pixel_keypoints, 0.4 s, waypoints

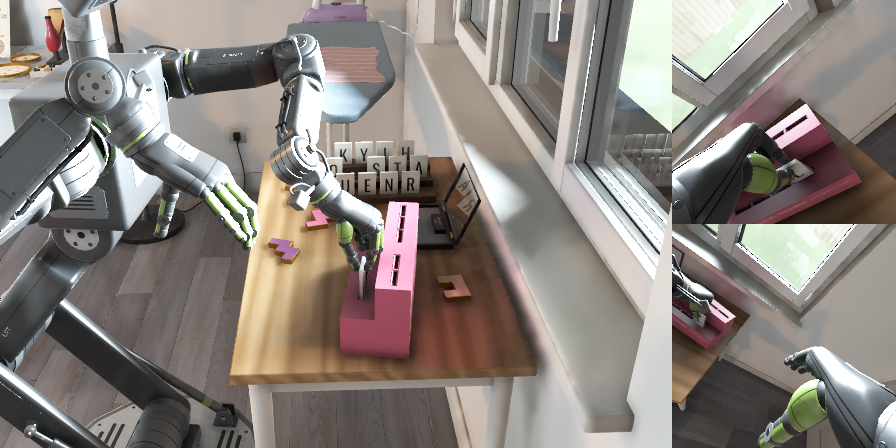R -168 9 924, 2 88 48, 100 3 -9, 96, tips 15 -12 123, 21 106 124, 4 106 125, -13 107 122, -28 104 102. L 46 71 1271, 7 88 46, -99 2 11, 0, tips 15 -39 125, 16 -56 126, 6 -44 71, -10 -40 63, -22 -40 57. Base. Camera 812, -2 -88 -48

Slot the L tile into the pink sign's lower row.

R358380500325506500412511500 L521474503519563503530563503t500496499i500505499m500500500r500500500l500500500 B500500500
